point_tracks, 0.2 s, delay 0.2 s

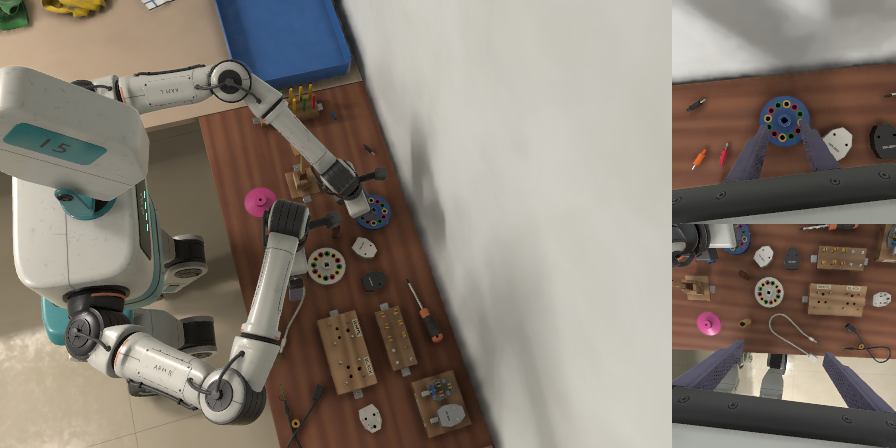R -96 85 1272, -6 36 93, 19 92 -34, 128. L 81 -47 1576, 30 22 93, 33 89 -32, 50. Base. Camera 1514, 6 -36 -93
0: (288.5, 245.0, 1.160)
1: (283.3, 230.7, 1.297)
2: (294.8, 297.6, 1.247)
10: (353.8, 192.1, 1.465)
11: (371.0, 216.5, 1.565)
12: (361.6, 193.0, 1.587)
base: (0.000, 0.000, 0.000)

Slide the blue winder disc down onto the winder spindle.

0: (288.5, 244.9, 1.160)
1: (283.4, 230.7, 1.297)
2: (294.9, 297.5, 1.247)
10: (358.0, 195.8, 1.495)
11: (374.6, 219.5, 1.595)
12: (365.3, 196.4, 1.618)
